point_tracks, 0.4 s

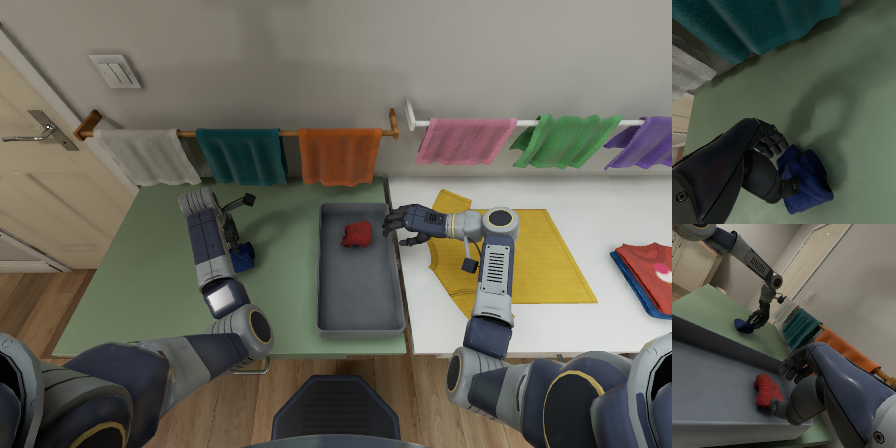R 154 34 714, -44 36 82, -82 -53 -20, 37, tips 15 21 124, 21 73 125, 4 73 125, -13 73 122, -28 76 109. L -298 57 816, 14 78 61, 39 52 -76, 44, tips 15 -17 124, 21 -77 125, 4 -76 125, -12 -77 122, -28 -79 109. Base. Head 0 55. Camera 1559, 0 -57 -82
0: (427.3, 218.6, 0.616)
1: (402.9, 241.7, 0.720)
2: (385.8, 230.2, 0.709)
3: (0.015, 0.021, 0.124)
4: (0.021, 0.073, 0.125)
5: (0.004, 0.073, 0.125)
6: (-0.013, 0.073, 0.122)
7: (-0.028, 0.076, 0.109)
10: (218.5, 209.4, 0.744)
11: (235.6, 248.7, 0.792)
12: (233.3, 236.3, 0.841)
13: (0.015, -0.017, 0.124)
14: (0.021, -0.077, 0.125)
15: (0.004, -0.076, 0.125)
16: (-0.012, -0.077, 0.122)
17: (-0.028, -0.079, 0.109)
base: (0.000, 0.000, 0.000)
head: (0.000, 0.961)

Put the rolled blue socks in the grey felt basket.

0: (427.4, 218.7, 0.616)
1: (402.9, 241.8, 0.720)
2: (385.8, 230.3, 0.709)
4: (0.021, 0.072, 0.125)
7: (-0.028, 0.075, 0.109)
10: (215.5, 212.9, 0.710)
11: (233.0, 251.2, 0.775)
12: (229.4, 232.8, 0.823)
13: (0.015, -0.011, 0.124)
14: (0.021, -0.081, 0.125)
15: (0.004, -0.081, 0.125)
16: (-0.012, -0.082, 0.122)
17: (-0.028, -0.084, 0.109)
